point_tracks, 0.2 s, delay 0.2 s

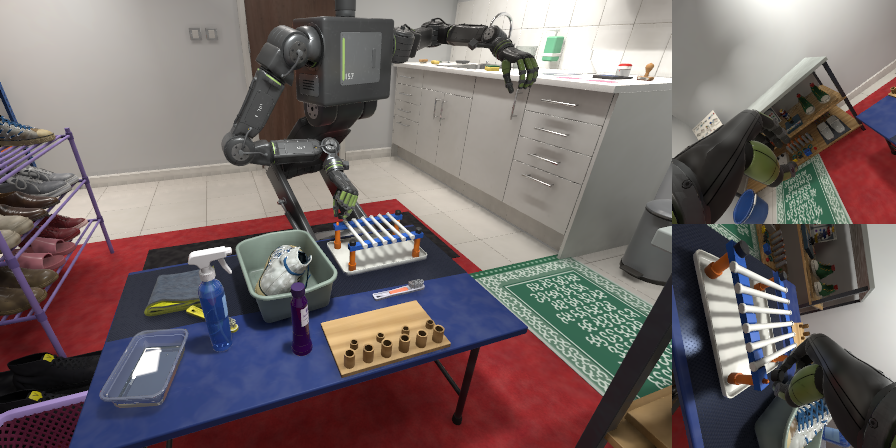R 15 -31 1120, -27 96 7, 81 27 -52, 6, tips 15 32 124, 16 60 125, 6 44 65, -10 42 58, -21 41 53. L 585 -444 1110, 12 99 10, -24 -7 97, 30, tips 15 -24 124, 21 -69 126, 4 -70 125, -13 -71 121, -27 -72 110. Base. Camera 631, 0 -88 -47
0: (349.8, 177.8, 1.111)
1: (336.5, 212.4, 1.127)
2: (343.0, 214.4, 1.113)
3: (0.015, 0.032, 0.124)
4: (0.016, 0.060, 0.125)
5: (0.006, 0.044, 0.065)
6: (-0.010, 0.042, 0.058)
7: (-0.021, 0.041, 0.053)
10: (513.2, 47.2, 1.098)
11: (509.8, 88.2, 1.135)
12: (521.5, 83.3, 1.086)
13: (0.015, -0.024, 0.124)
14: (0.021, -0.069, 0.126)
15: (0.004, -0.070, 0.125)
16: (-0.013, -0.071, 0.121)
17: (-0.027, -0.072, 0.110)
base: (0.000, 0.000, 0.000)

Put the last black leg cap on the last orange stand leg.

0: (349.6, 178.7, 1.112)
1: (337.1, 213.5, 1.126)
2: (342.1, 215.0, 1.116)
3: (0.016, 0.038, 0.122)
4: (0.017, 0.054, 0.123)
7: (-0.021, 0.041, 0.052)
10: (513.2, 47.2, 1.098)
11: (509.8, 88.2, 1.135)
12: (521.5, 83.2, 1.086)
14: (0.021, -0.070, 0.126)
15: (0.004, -0.070, 0.126)
